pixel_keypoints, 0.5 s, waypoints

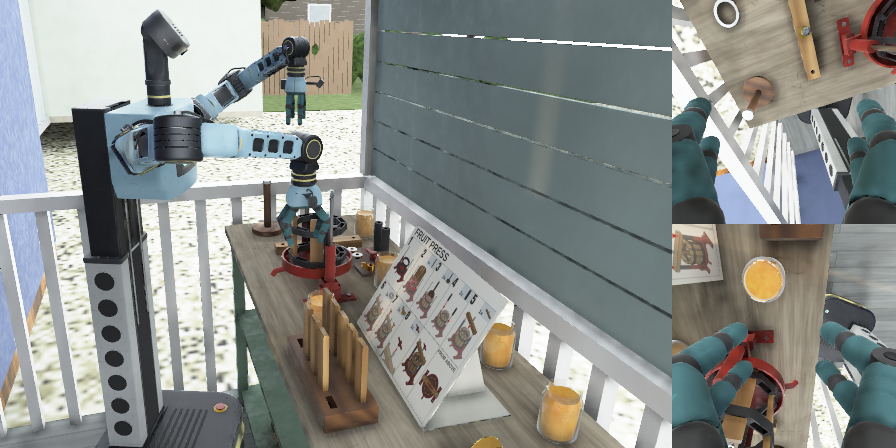R -78 30 1371, -2 94 35, -95 9 -30, 57, tips 19 -37 131, 19 37 131, -19 36 131, -19 -36 131. L -131 -348 1854, -2 94 34, -3 34 -94, 112, tips 19 66 131, 19 -66 131, -19 -66 131, -19 66 131. Base. Camera 742, 2 -94 -34

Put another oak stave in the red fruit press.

R478505345493582350462588349t500500500i500500500m500500500r500500499 L459285500457346500461336500 B500500500
